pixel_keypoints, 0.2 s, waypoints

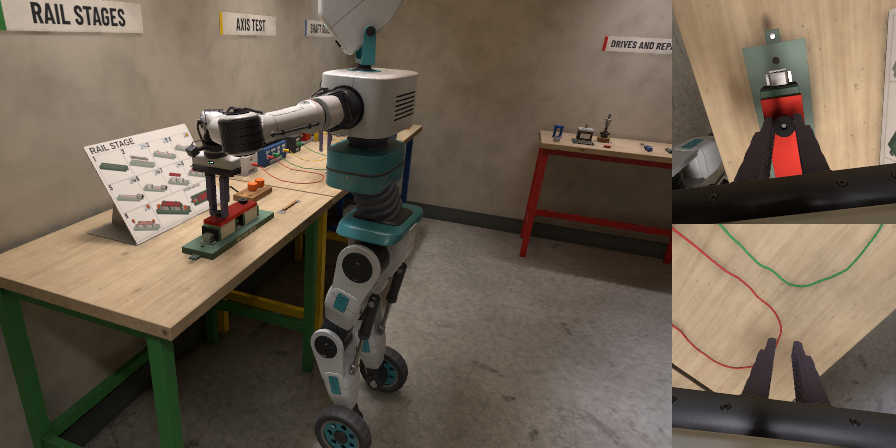R -47 -324 1995, -5 92 38, 97 -4 22, 22. L -335 -35 1336, -5 92 38, -93 -18 32, 27. Base. Camera 588, 5 -92 -38

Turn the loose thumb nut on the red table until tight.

R489344500483386500493386500 L381421501382479501384483500 B500500500
